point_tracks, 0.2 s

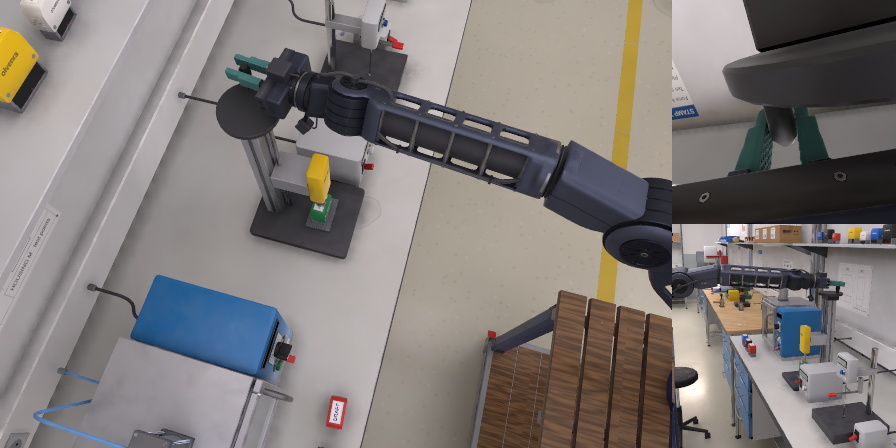R -176 -279 906, -90 -37 25, -43 85 -31, 22. Camera 1241, -2 -36 -93
0: (295.4, 86.9, 0.876)
1: (242.1, 58.1, 0.912)
2: (230.7, 75.6, 0.900)

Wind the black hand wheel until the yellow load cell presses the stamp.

0: (308.6, 91.7, 0.871)
1: (254.1, 63.6, 0.908)
2: (243.7, 79.8, 0.896)
